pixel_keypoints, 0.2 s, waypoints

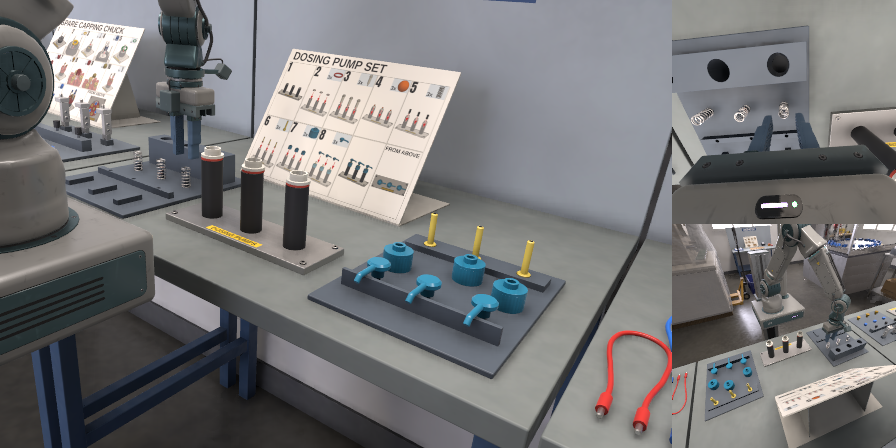R -285 -141 1043, -8 93 36, 81 27 -52, 32. Base. Camera 339, 8 -93 -36

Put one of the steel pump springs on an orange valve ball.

R349313509341403508359411509 B500500500
